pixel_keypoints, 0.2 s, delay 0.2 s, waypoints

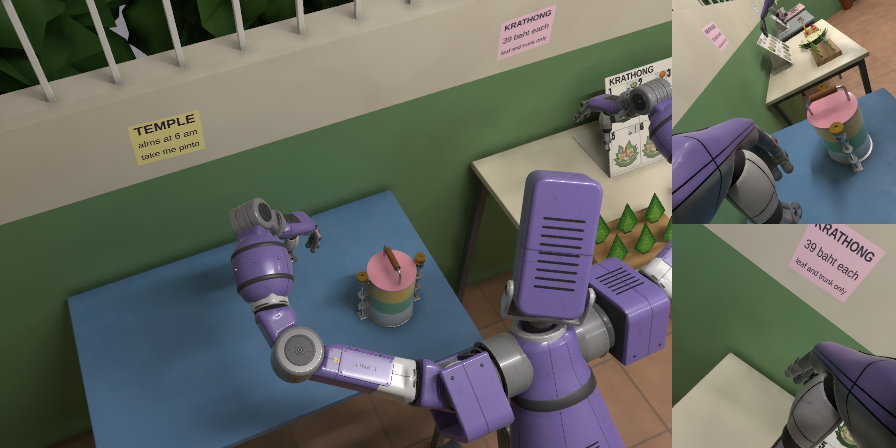R 650 -233 1702, 2 62 79, -40 -71 57, 96, tips 15 -12 123, 21 106 124, 4 106 125, -13 107 122. L -77 63 1537, 3 62 78, -75 53 -39, 32, tips 15 -23 124, 24 -70 125, 6 -70 125, -10 -40 66. Base. Camera 1502, -2 -62 -79

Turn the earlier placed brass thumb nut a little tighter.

R767308500t500500500i500500500r500500500 L454488497450549495466523500t500500500i500500500m500500500r500500500 B500500500
